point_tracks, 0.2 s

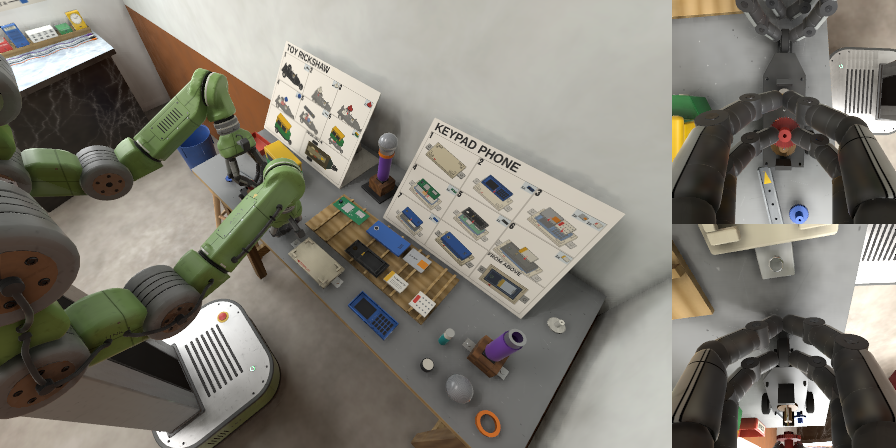R -151 4 862, -18 36 92, -79 50 -35, 0, tips 18 -7 146, 18 6 146, -18 11 146, -18 -13 147. L -228 -117 864, 28 80 53, -78 51 -36, 0, tips 18 5 146, 18 -8 146, -18 -11 146, -18 14 145. Base. Camera 721, -1 -59 -81
0: (281.7, 206.8, 0.752)
1: (284.0, 222.6, 0.865)
2: (277.9, 226.1, 0.858)
3: (0.018, -0.007, 0.146)
4: (0.018, 0.006, 0.146)
5: (-0.018, 0.011, 0.146)
6: (-0.018, -0.013, 0.147)
10: (234.0, 140.8, 0.800)
11: (250.2, 182.9, 0.860)
12: (256.5, 179.6, 0.868)
13: (0.018, 0.005, 0.146)
14: (0.018, -0.008, 0.146)
15: (-0.018, -0.011, 0.146)
16: (-0.018, 0.014, 0.145)
base: (0.000, 0.000, 0.000)

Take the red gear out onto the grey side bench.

0: (281.8, 207.1, 0.753)
1: (284.1, 222.9, 0.866)
2: (278.0, 226.5, 0.859)
3: (0.018, -0.004, 0.145)
4: (0.018, 0.003, 0.144)
5: (-0.018, 0.005, 0.144)
6: (-0.018, -0.007, 0.145)
10: (231.1, 138.1, 0.801)
11: (247.8, 180.1, 0.862)
12: (254.0, 176.7, 0.870)
13: (0.018, 0.003, 0.145)
14: (0.018, -0.005, 0.144)
15: (-0.018, -0.009, 0.145)
16: (-0.018, 0.012, 0.145)
